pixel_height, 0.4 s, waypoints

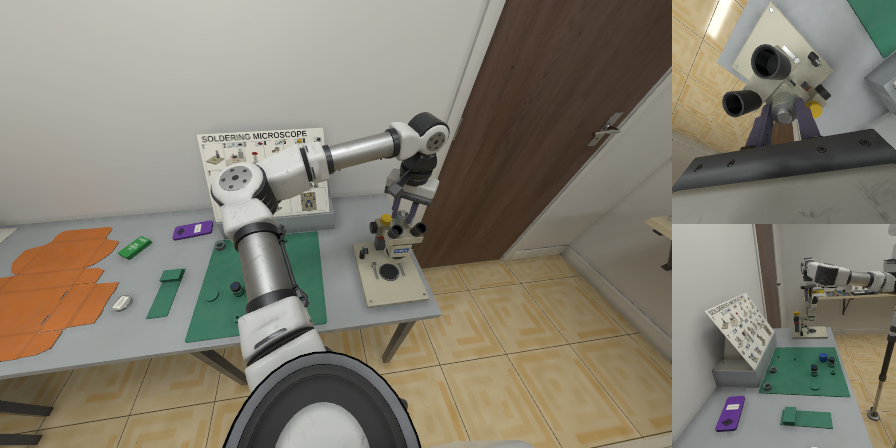R 179 415 437, 0 100 0, -88 0 47, 31. Base. Camera 678, 0 71 70, 100 0 0

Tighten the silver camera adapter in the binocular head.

R401217256500509500469 B500500500
